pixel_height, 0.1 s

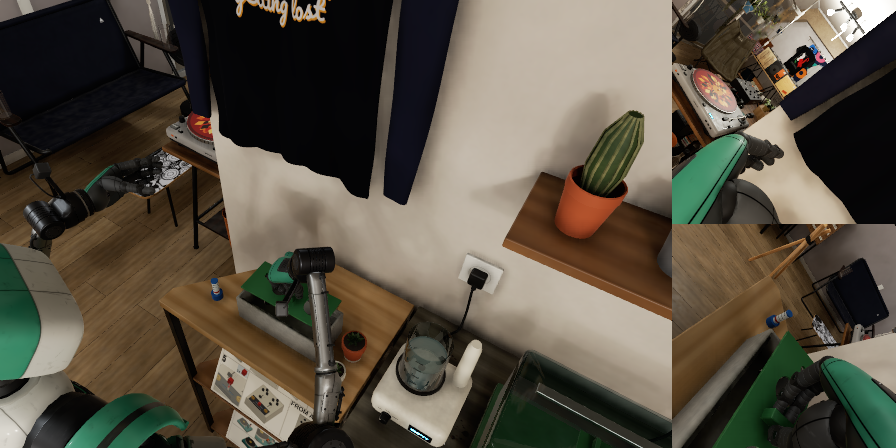R -60 856 646, 25 95 19, -85 13 51, 7, tips 15 35 125, 21 58 123, 4 57 122, -10 40 60, -21 40 54. L -371 648 795, 98 -1 19, 19 -9 -98, 96, tips 15 12 123, 21 -106 124, 4 -106 125, -13 -107 122, -28 -104 102. Base. Camera 989, 3 70 71, 100 -4 0

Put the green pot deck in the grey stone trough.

R291296123499500501493t501510497i500494497m500495497r500500500l501500500 L151174341500500500500
